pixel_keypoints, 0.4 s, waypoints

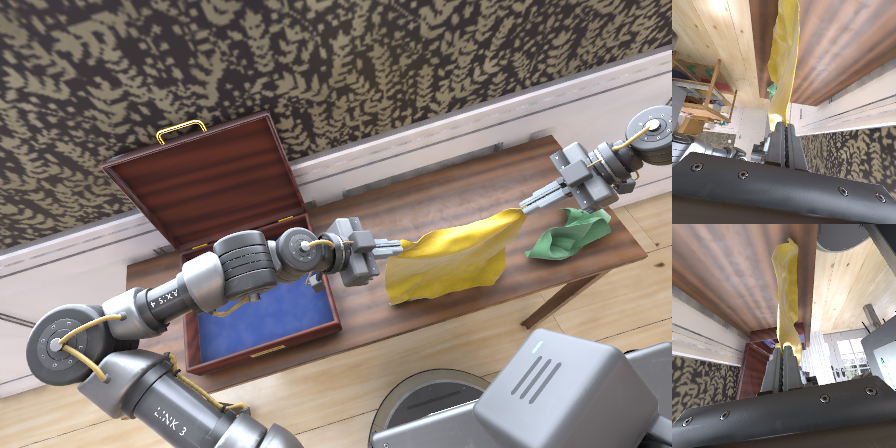R 360 -33 680, -62 48 62, 23 87 -44, 2. L 108 45 680, 84 -2 54, -30 -85 44, 2. Base. Camera 883, -15 -49 -86

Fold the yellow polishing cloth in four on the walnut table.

R739401564675450553679461557 L499520562548509552552519557 B500500500
